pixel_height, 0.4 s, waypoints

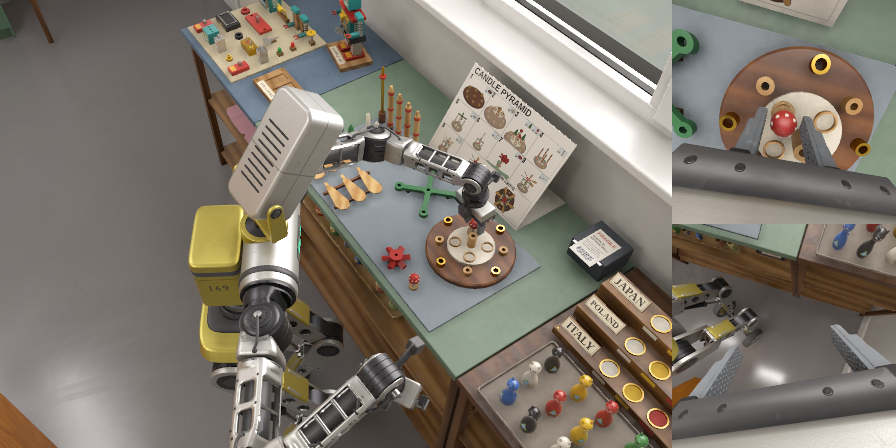R 70 1218 548, 16 94 30, 87 0 -49, 110. L 328 1430 1127, 12 99 8, 52 1 -85, 42. Base. Camera 1508, -3 78 62, 100 4 0

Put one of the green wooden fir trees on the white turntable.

R394389290 L474222085500500500500 B500500500
